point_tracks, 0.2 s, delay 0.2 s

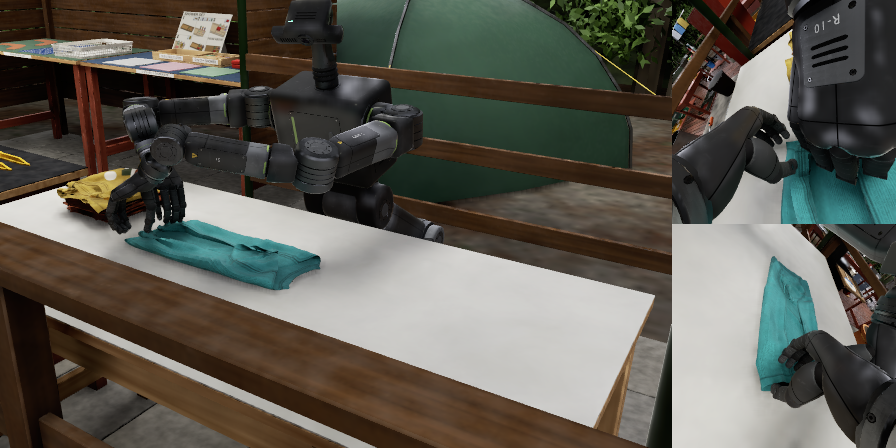R -384 -23 1600, -1 93 37, 60 30 -74, 34, tips 14 22 124, 21 71 126, 4 71 126, -13 72 122, -28 73 109. L -442 4 1509, 0 93 36, 98 8 -20, 34, tips 15 -22 124, 22 -72 125, 4 -71 125, -13 -72 122, -28 -74 109. Base. Camera 600, 1 -93 -36
0: (167.7, 164.1, 1.556)
1: (166.9, 209.9, 1.620)
2: (176.6, 216.5, 1.580)
3: (0.014, 0.022, 0.124)
4: (0.021, 0.071, 0.126)
5: (0.004, 0.071, 0.126)
6: (-0.013, 0.072, 0.122)
7: (-0.028, 0.073, 0.109)
10: (130.0, 172.9, 1.465)
11: (146.8, 225.9, 1.503)
12: (124.6, 223.8, 1.514)
13: (0.015, -0.022, 0.124)
14: (0.022, -0.072, 0.125)
15: (0.004, -0.071, 0.125)
16: (-0.013, -0.072, 0.122)
17: (-0.028, -0.074, 0.109)
base: (0.000, 0.000, 0.000)

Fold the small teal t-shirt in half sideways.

0: (168.5, 167.0, 1.558)
1: (167.7, 212.7, 1.622)
2: (177.4, 219.4, 1.582)
3: (0.015, 0.022, 0.124)
10: (129.7, 178.1, 1.471)
11: (146.5, 230.8, 1.508)
12: (124.4, 228.6, 1.520)
14: (0.021, -0.072, 0.125)
